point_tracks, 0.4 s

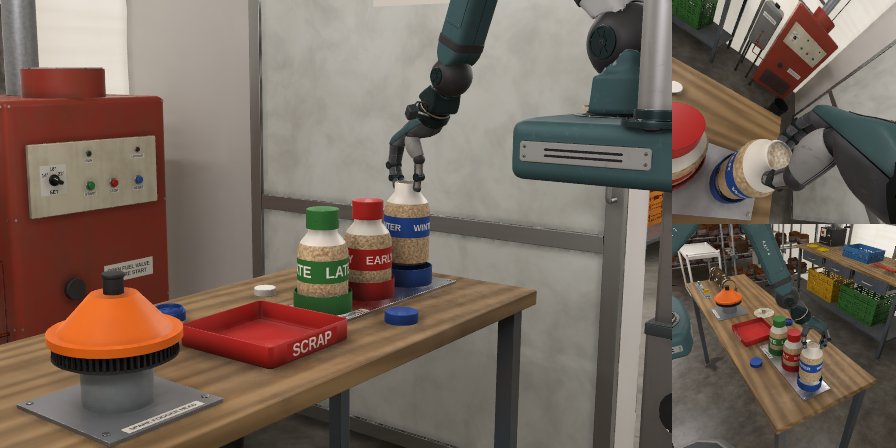R 138 -81 1751, 0 99 17, -53 -14 83, 43, tips 15 13 125, 21 72 125, 4 72 126. Camera 430, 0 -98 -17
0: (406.0, 120.2, 1.730)
1: (415.2, 183.5, 1.725)
2: (395.8, 180.1, 1.777)
3: (0.015, 0.013, 0.125)
4: (0.021, 0.072, 0.125)
5: (0.004, 0.072, 0.126)

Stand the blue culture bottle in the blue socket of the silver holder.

0: (406.2, 126.8, 1.734)
1: (412.9, 189.5, 1.735)
2: (398.3, 186.7, 1.775)
3: (0.017, 0.040, 0.120)
4: (0.020, 0.055, 0.121)
5: (0.005, 0.061, 0.123)
